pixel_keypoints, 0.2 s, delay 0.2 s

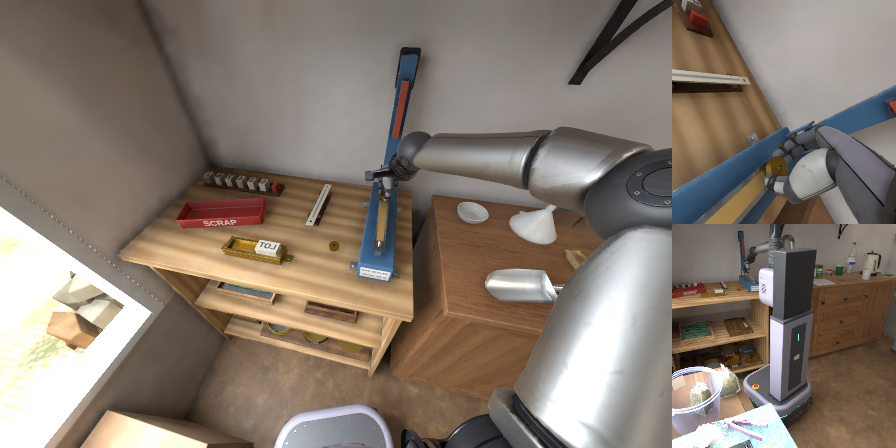R 134 -81 615, 0 71 71, -6 -71 71, 20, tips 12 23 104, 20 55 105, 5 57 105, -8 35 49. Base. Head -7 46. Camera 1282, 0 -70 -72

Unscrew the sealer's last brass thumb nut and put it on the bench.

R556394499552456516544452485t502520493i499489497m499490496r500500499 B500500500 E500500
